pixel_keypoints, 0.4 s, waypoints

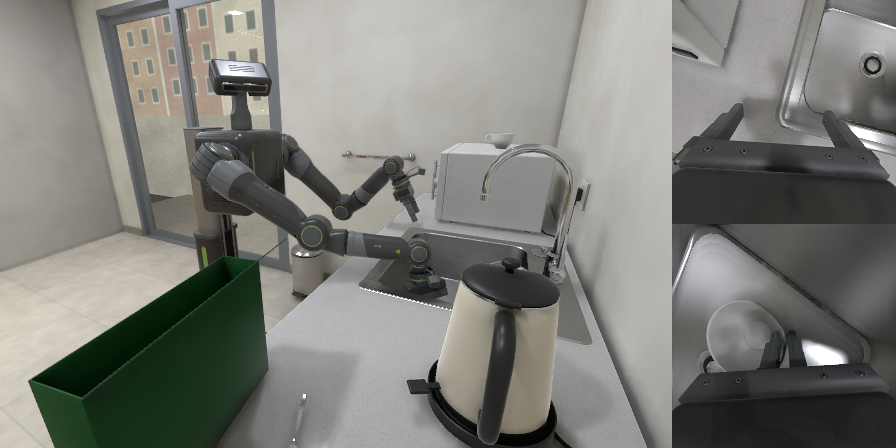R 268 278 908, 21 97 10, -96 22 -17, 10. L 311 -39 1259, 44 88 16, -30 31 -90, 110. Camera 1342, -1 -95 -32

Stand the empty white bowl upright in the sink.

R586586500602642503585650498 L565443500576491500579477500
